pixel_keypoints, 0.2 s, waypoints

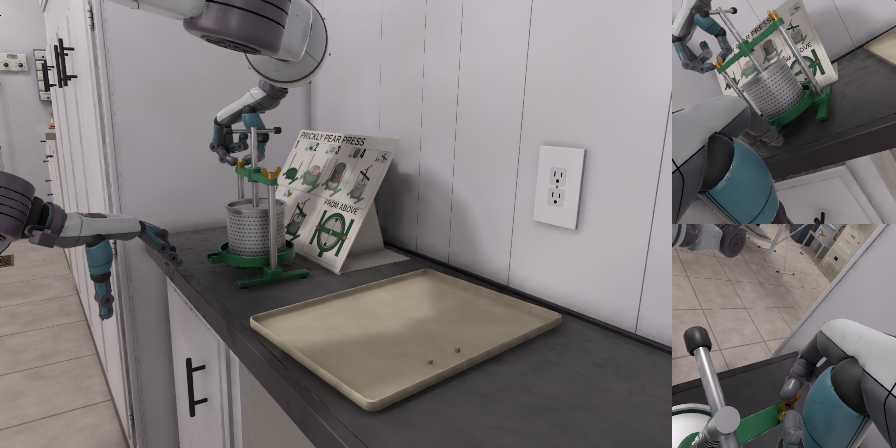R -207 -125 1091, -1 97 23, -94 -9 34, 2, tips 18 41 133, 27 72 136, 9 54 85. L -335 100 871, 23 83 51, -56 54 -63, 119, tips 21 14 152, 30 -130 154, 6 -130 154. Camera 338, 0 -97 -23

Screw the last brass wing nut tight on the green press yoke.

R402326502407412503401411502t506505499i500497499m500500500 L274499501271625500336552501t500500500i500500500m500500500
